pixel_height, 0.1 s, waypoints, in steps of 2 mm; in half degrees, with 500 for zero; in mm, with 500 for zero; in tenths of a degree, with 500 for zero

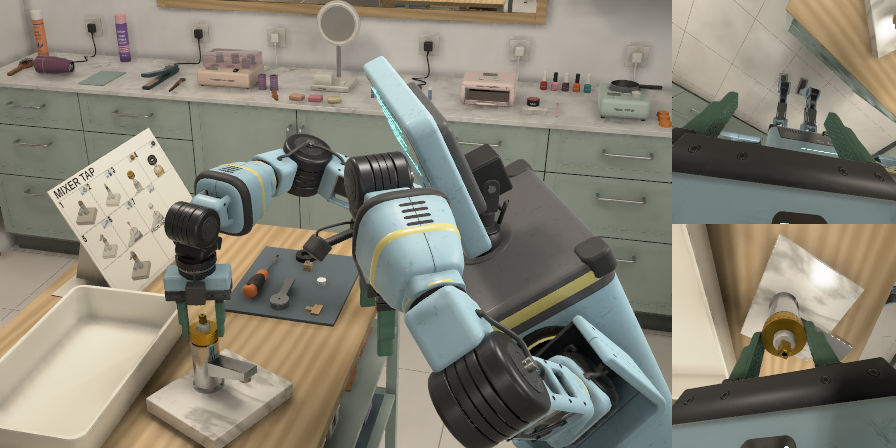R -246 809 1212, 0 100 0, 100 0 2, 51. L 47 613 932, 0 100 0, -16 0 99, 110. Base. Camera 1825, -1 45 90, 100 1 0

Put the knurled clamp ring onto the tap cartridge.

R202329507500522500490 L375320606 B500500500
